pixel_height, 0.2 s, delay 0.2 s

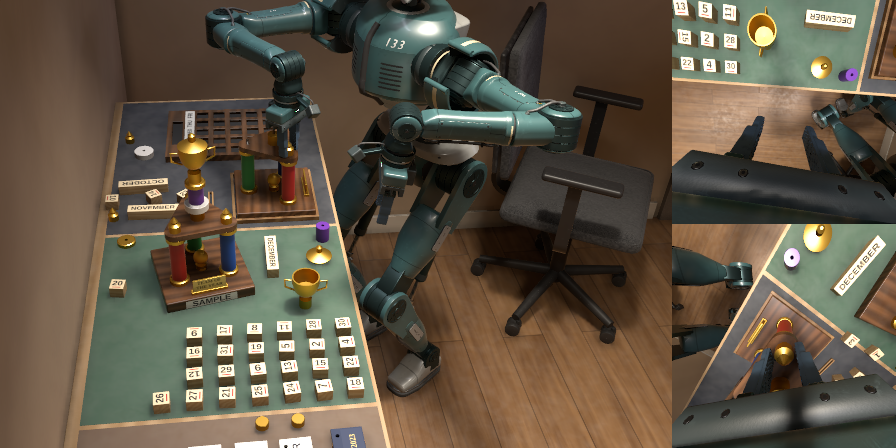R -70 1023 1644, 1 100 0, -55 1 -83, 31. L 135 996 1376, -14 99 0, 2 1 100, 54. Base. Camera 1202, 2 60 80, 100 -4 0

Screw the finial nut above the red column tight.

R288147178499443500489 L381208206 B500500500
